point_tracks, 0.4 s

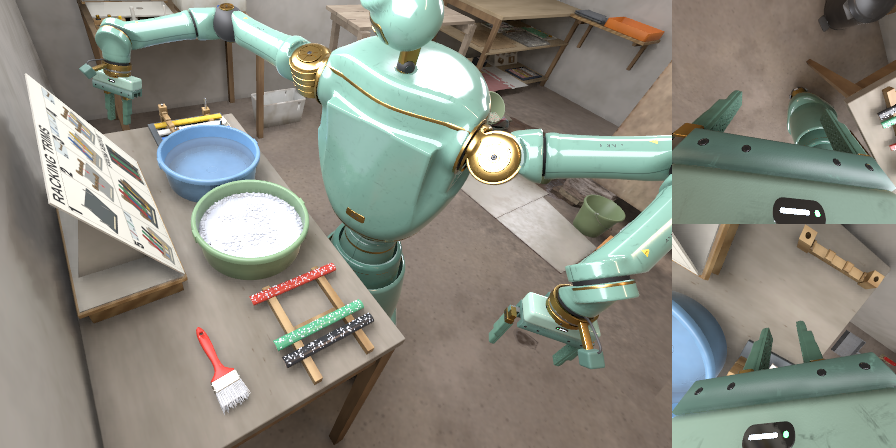R -614 -301 1038, -26 82 52, -95 -31 0, 35. L 353 228 679, -15 70 70, -94 -31 10, 110. Base. Camera 1520, 15 -69 -70
0: (116.4, 73.1, 0.976)
1: (127.5, 119.5, 1.038)
2: (109.0, 113.6, 1.038)
10: (563.6, 311.6, 0.595)
11: (490.7, 333.8, 0.686)
12: (560.7, 358.2, 0.672)
base: (0.000, 0.000, 0.000)

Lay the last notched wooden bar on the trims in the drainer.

0: (86.9, 84.1, 0.926)
1: (85.4, 132.4, 0.967)
2: (76.2, 122.4, 0.988)
10: (563.4, 311.6, 0.595)
11: (490.5, 333.8, 0.686)
12: (560.5, 358.1, 0.672)
